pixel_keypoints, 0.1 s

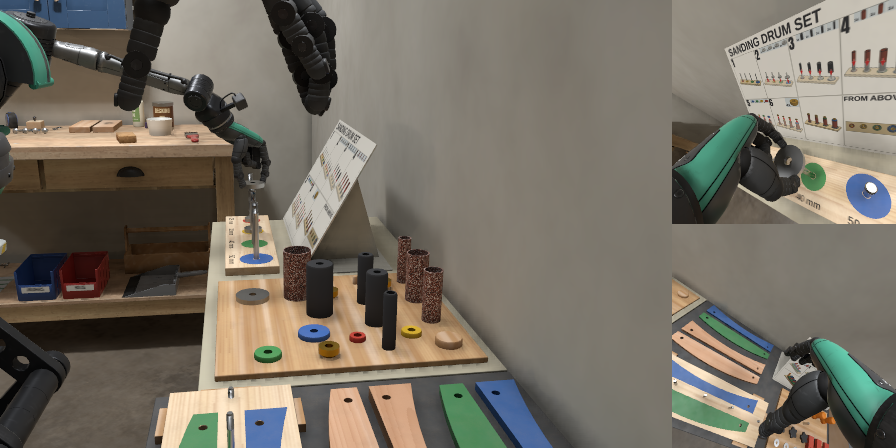R -73 -85 410, -1 96 27, 99 -2 12, 96, tips 15 -12 123, 21 106 124, 4 106 125, -13 107 122, -28 104 102. L -182 -97 1399, 9 98 19, -65 20 -74, 29, tips 14 -16 124, 15 -74 125, 6 -45 63, -10 -42 56, -22 -42 51. Base. Camera 445, 1 -96 -27

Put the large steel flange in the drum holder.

R379082499t500500500 L410355500412438505423434497t501487498i501511498m500501501r500500500l500500500 B500500500
